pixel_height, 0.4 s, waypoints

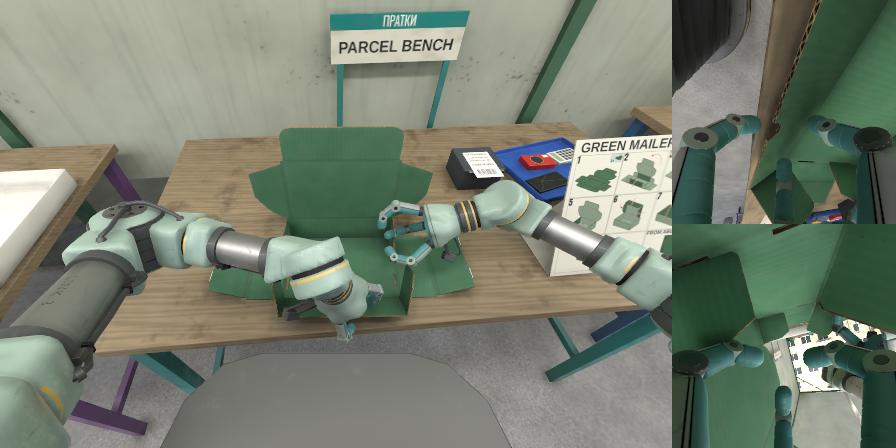R 99 481 391, -91 42 2, -32 -65 -69, 43, tips 0 -30 134, 26 14 133, -26 14 133. L 34 549 266, 25 95 21, -74 4 68, 55, tips 0 36 147, 31 -18 146, -31 -17 146. Base. Head 0 48. Camera 589, 0 75 67, 100 0 0

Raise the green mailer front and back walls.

R382238105499500500501t500498501i500500500m500500500 L354301045499498500501i500500500m500500500 B500500500
